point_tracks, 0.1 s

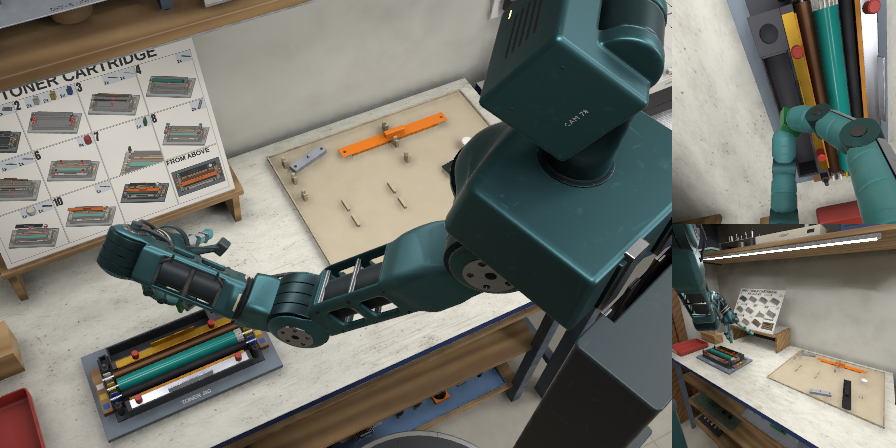R -266 124 1288, 4 60 80, -32 76 -56, 81, tips 0 -122 127, 10 6 153, -11 6 153. Base. Camera 1252, 3 -60 -80
0: (164.1, 255.9, 1.193)
1: (191.9, 272.2, 1.317)
2: (166.1, 320.5, 1.260)
3: (0.000, -0.122, 0.127)
4: (0.010, 0.006, 0.153)
5: (-0.011, 0.006, 0.153)
base: (0.000, 0.000, 0.000)

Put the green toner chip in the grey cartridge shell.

0: (131.3, 261.3, 1.165)
1: (157.8, 276.6, 1.290)
2: (145.2, 326.9, 1.233)
4: (0.007, 0.004, 0.151)
5: (-0.008, 0.004, 0.151)
